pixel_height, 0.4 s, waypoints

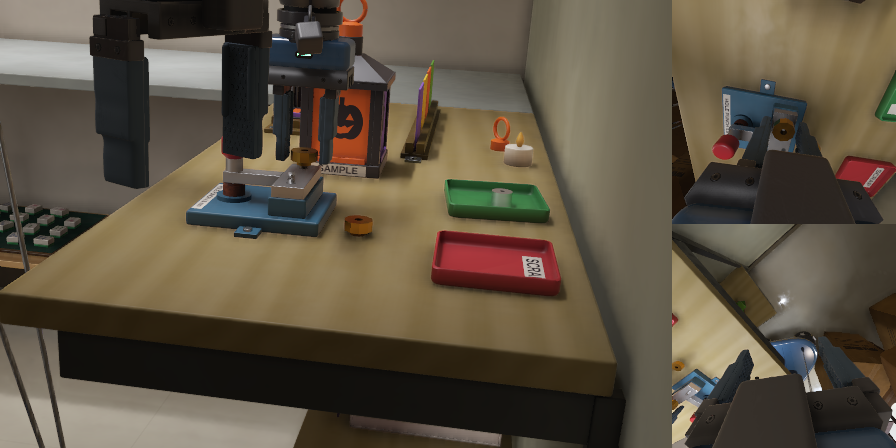R -87 123 521, 0 100 0, -56 0 -83, 94. L -25 210 920, 0 100 1, 99 0 -16, 38. Camera 280, 1 31 95, 100 -5 0

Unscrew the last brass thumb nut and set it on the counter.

R188149157 L304149069500602500500
